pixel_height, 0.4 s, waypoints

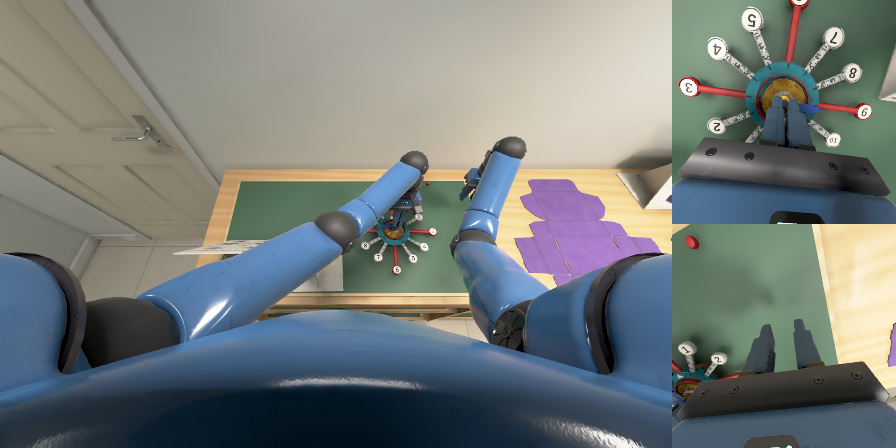R 486 680 479, 0 100 0, 98 0 -17, 28. L 214 686 375, -1 96 -29, -100 0 4, 8. Base. Head 0 62. Camera 789, 0 88 47, 100 0 0

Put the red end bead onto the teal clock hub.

R450183098512490499500 L394209152504497501520 B500500500
